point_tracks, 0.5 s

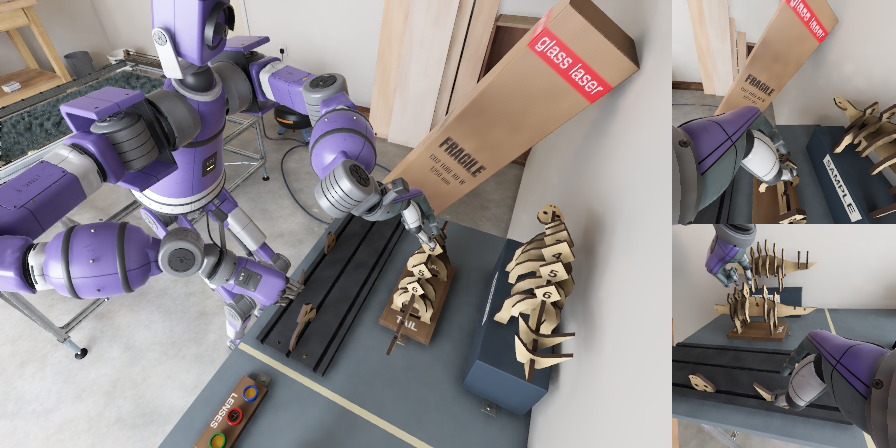R -94 118 711, 35 24 91, 82 38 -42, 15, tips 15 26 125, 15 68 126, 6 43 74, -10 40 66. L 182 21 655, 61 73 31, -39 61 -69, 11, tips 15 -28 125, 15 -65 126, 7 -43 71, -10 -40 63. Base. Camera 640, -2 -72 -70
0: (256.2, 275.2, 0.603)
1: (282.5, 277.3, 0.719)
2: (295.6, 285.0, 0.704)
3: (0.015, 0.026, 0.125)
4: (0.015, 0.068, 0.126)
5: (0.006, 0.043, 0.074)
6: (-0.010, 0.040, 0.066)
10: (396.4, 185.2, 0.618)
11: (430.3, 239.5, 0.644)
12: (433.5, 229.1, 0.665)
13: (0.015, -0.028, 0.125)
14: (0.015, -0.065, 0.126)
15: (0.007, -0.043, 0.071)
16: (-0.010, -0.040, 0.063)
base: (0.000, 0.000, 0.000)

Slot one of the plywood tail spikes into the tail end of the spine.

0: (256.2, 275.1, 0.602)
1: (282.4, 277.3, 0.718)
2: (295.7, 285.1, 0.704)
5: (0.006, 0.044, 0.073)
10: (392.1, 155.5, 0.623)
11: (414.8, 213.5, 0.664)
12: (423.1, 202.6, 0.680)
13: (0.015, -0.026, 0.125)
14: (0.015, -0.067, 0.125)
15: (0.007, -0.044, 0.074)
16: (-0.010, -0.040, 0.066)
